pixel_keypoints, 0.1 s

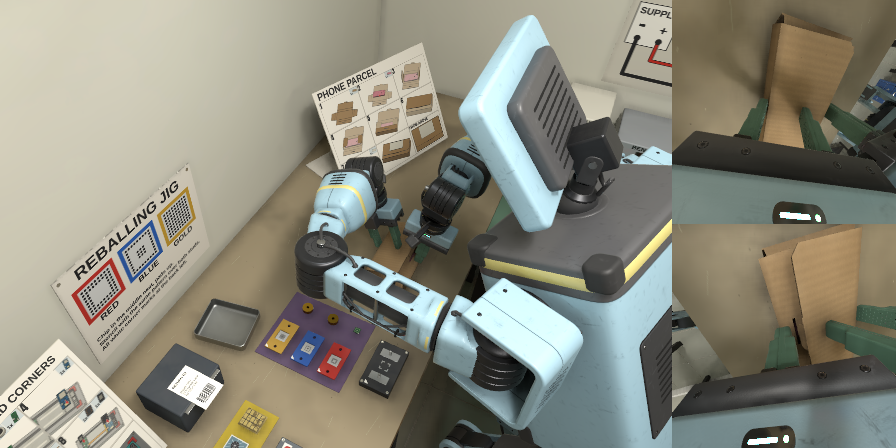R 203 79 1286, -13 64 76, -87 -44 22, 0. L 127 45 1310, 31 78 55, 82 7 -56, 45. Base. Camera 1017, 0 -69 -72

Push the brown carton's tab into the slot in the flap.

R594502505586553504577545506 L537470503560529504540526501
